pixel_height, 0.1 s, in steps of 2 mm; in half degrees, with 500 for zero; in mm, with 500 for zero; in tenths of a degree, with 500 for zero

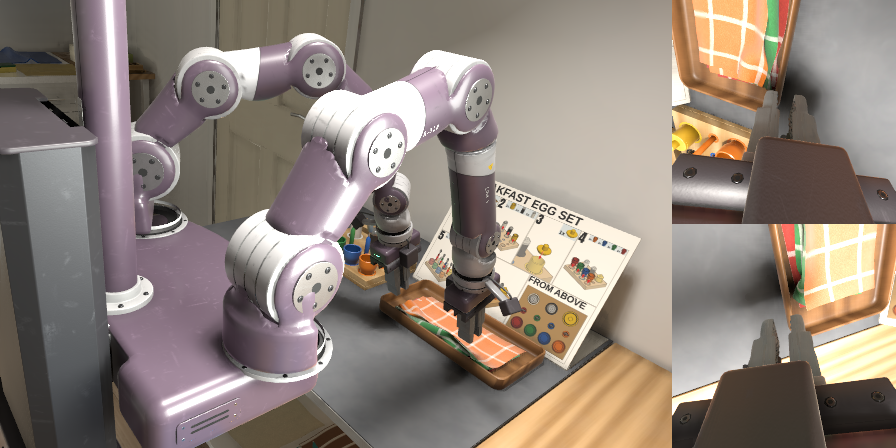R 311 565 827, 22 96 19, 72 -29 63, 14. L 192 564 966, 23 96 19, -73 30 -62, 14. Base. Camera 1474, 5 42 91, 99 -11 0

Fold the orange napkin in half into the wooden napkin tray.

R469330454500500500500 L397284455500500501500
